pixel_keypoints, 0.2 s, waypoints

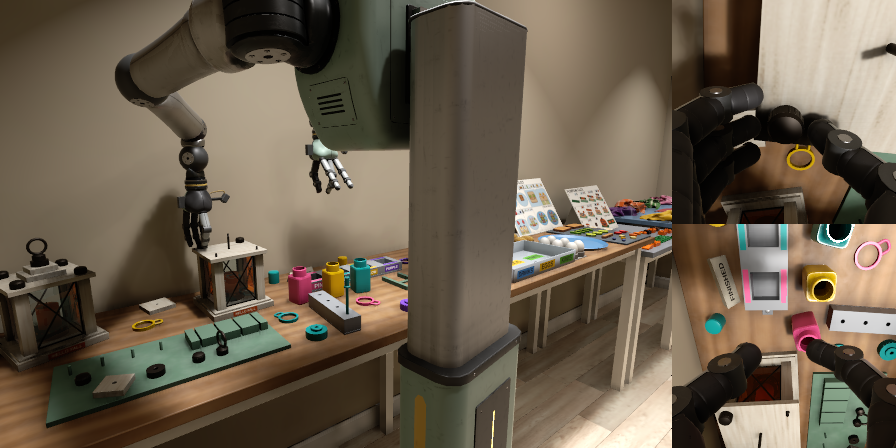R -38 -111 1161, 3 98 18, 61 13 -78, 29, tips 0 -24 145, 23 102 129, 0 23 146, -23 101 131. L -386 49 1078, 2 98 18, 64 13 -76, 31, tips 0 25 145, 23 -22 146, 0 -23 147, -23 -23 146. Base. Camera 426, -2 -98 -18

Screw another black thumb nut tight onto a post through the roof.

R485386501481444503492446497t500499500i500499500m500500500r500503497 L362463500372526503359524496t500500500i500500499m500499500r500501500 B500500500
